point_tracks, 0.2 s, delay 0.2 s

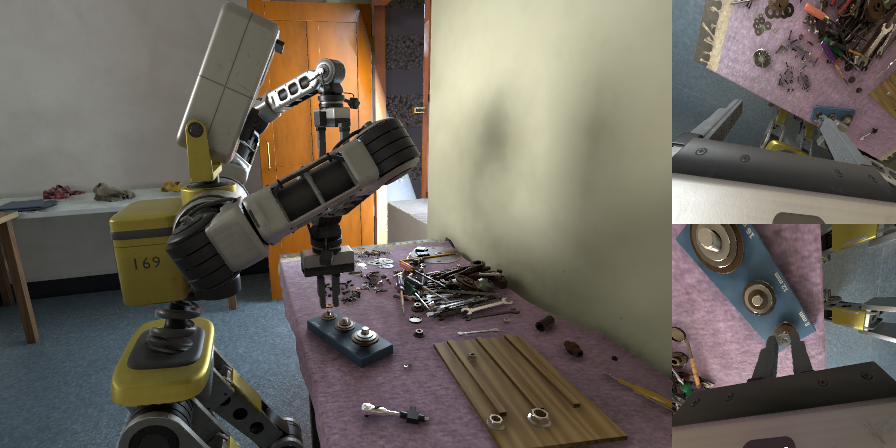R -15 175 935, 4 97 25, -97 10 -23, 18. L -8 -184 1100, 3 97 25, 50 20 -84, 110. Base. Camera 472, -4 -97 -25
0: (325.9, 249.9, 0.905)
1: (336.4, 299.2, 0.939)
2: (319.8, 301.5, 0.930)
10: (330.5, 107.2, 1.070)
11: (344.8, 155.6, 1.045)
12: (320.7, 152.6, 1.155)
base: (0.000, 0.000, 0.000)

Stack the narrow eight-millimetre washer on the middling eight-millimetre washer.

0: (325.4, 255.1, 0.909)
1: (332.0, 304.5, 0.941)
2: (323.4, 305.7, 0.937)
10: (330.6, 107.3, 1.070)
11: (344.8, 155.6, 1.046)
12: (320.7, 152.6, 1.155)
